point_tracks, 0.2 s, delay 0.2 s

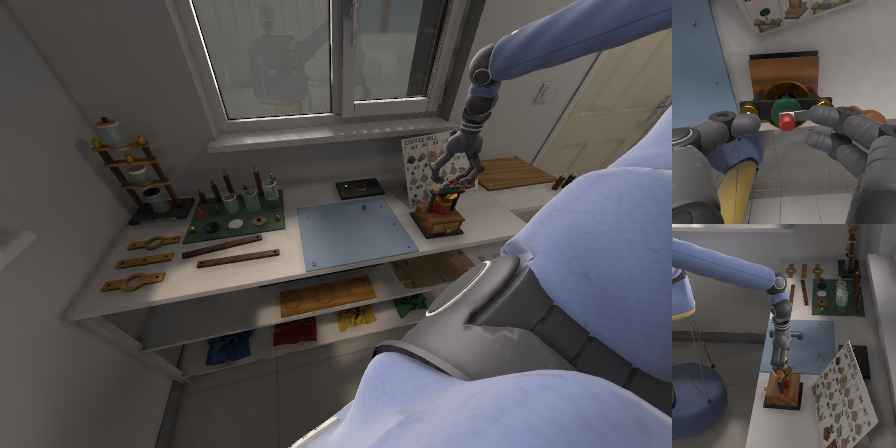R 412 -153 808, 0 75 66, 100 -4 4, 50, tips 0 -37 160, 15 35 161, -15 35 161. Base. Camera 627, 0 -75 -66
0: (461.6, 148.3, 0.729)
1: (439.9, 180.9, 0.807)
2: (458.8, 180.4, 0.809)
3: (0.000, -0.037, 0.160)
4: (0.015, 0.035, 0.161)
5: (-0.015, 0.035, 0.161)
base: (0.000, 0.000, 0.000)

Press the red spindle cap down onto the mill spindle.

0: (469.4, 127.6, 0.686)
1: (445.6, 164.2, 0.764)
2: (465.6, 163.6, 0.766)
3: (0.000, -0.036, 0.161)
4: (0.015, 0.036, 0.160)
5: (-0.015, 0.036, 0.160)
